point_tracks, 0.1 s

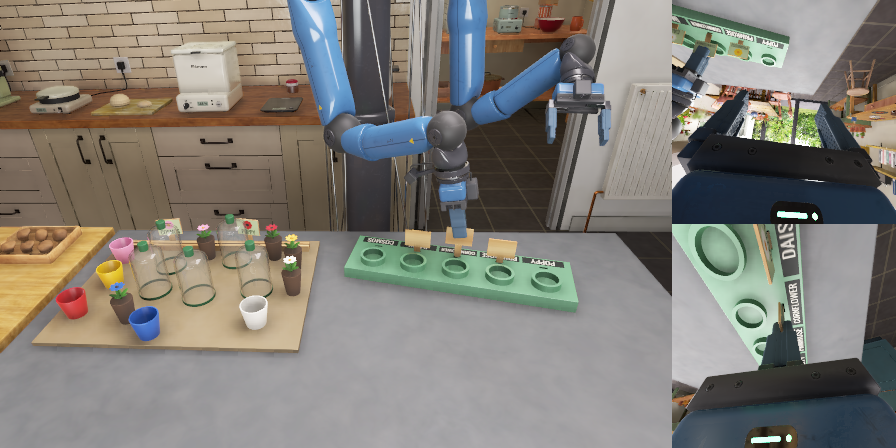R 266 15 970, 23 88 42, 30 -48 83, 2. L 525 -189 984, -15 95 -29, 97 9 -23, 94. Base. Camera 1487, -4 -87 -50
0: (452.0, 178.7, 0.919)
1: (458.4, 232.5, 0.961)
2: (459.2, 227.5, 0.979)
10: (576.3, 88.7, 1.019)
11: (605.3, 137.2, 0.971)
12: (548.1, 135.0, 0.998)
base: (0.000, 0.000, 0.000)

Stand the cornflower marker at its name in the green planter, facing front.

0: (452.0, 179.2, 0.920)
1: (458.4, 232.8, 0.963)
2: (459.1, 228.1, 0.979)
10: (576.7, 88.9, 1.018)
11: (605.8, 137.5, 0.971)
12: (548.5, 135.3, 0.997)
